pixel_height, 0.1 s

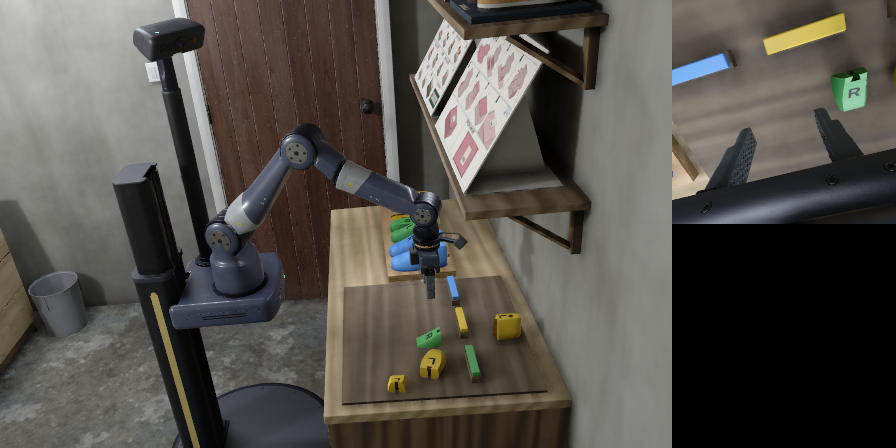R 150 895 1352, 0 100 0, -1 0 -100, 62. Base. Camera 1005, -5 45 89, 99 10 0

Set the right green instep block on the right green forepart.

R431300096500501500500 B500500500
